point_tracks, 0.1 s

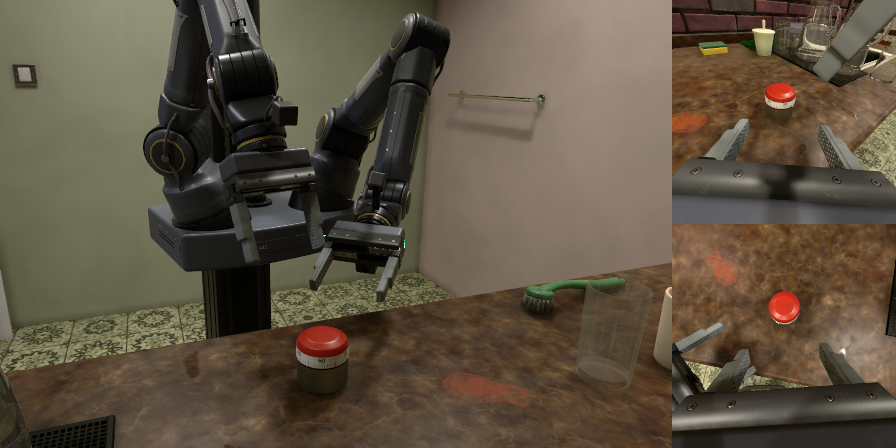R -64 28 626, 24 97 -7, -80 16 -57, 87. L 17 86 689, -32 57 -75, -94 -11 31, 87. Camera 352, 2 -96 -29
0: (262.9, 154.3, 0.634)
1: (319.0, 237.4, 0.657)
2: (246.6, 252.9, 0.596)
10: (370.0, 233.9, 0.780)
11: (311.8, 278.8, 0.706)
12: (384.2, 290.5, 0.673)

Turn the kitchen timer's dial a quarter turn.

done
